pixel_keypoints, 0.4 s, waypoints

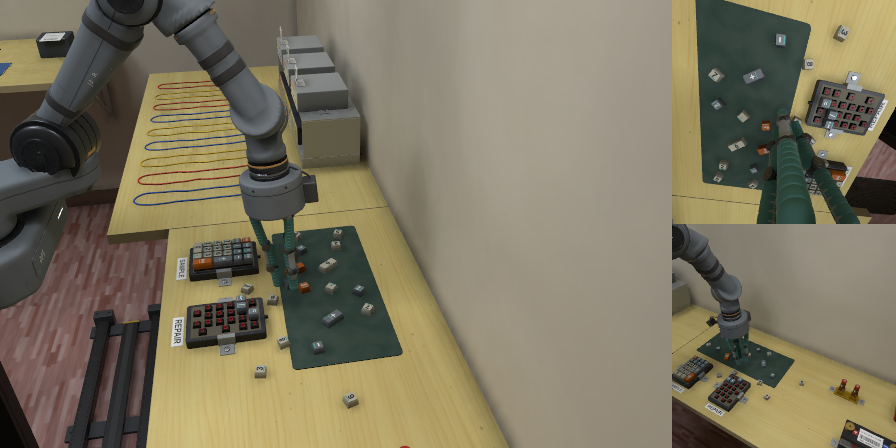R -84 93 1014, 10 87 48, -42 47 -77, 21. Base. Camera 687, -1 -84 -54

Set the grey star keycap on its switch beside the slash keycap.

R399514465418603457400616467 B500500500
